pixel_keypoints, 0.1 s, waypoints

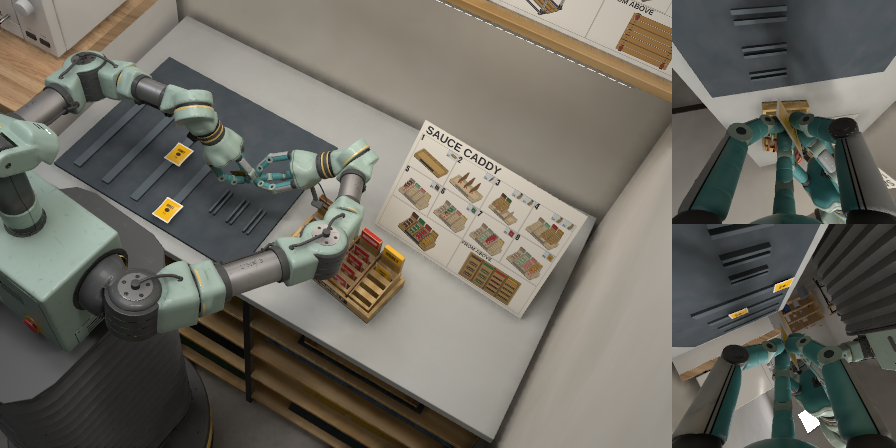R -173 -107 1729, -93 14 34, -35 -4 -94, 0, tips 0 -8 146, 8 5 147, -7 2 146. L -211 -106 1724, 33 55 77, 9 -83 55, 5, tips 0 15 145, 3 -3 145, -11 -5 144. Base. Camera 1575, 9 -54 -84

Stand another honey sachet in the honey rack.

R477417500430431498427430501t500510494i484489489m514494491 L371362481397408481395418483t500500500i500500500m501500499 B500499500
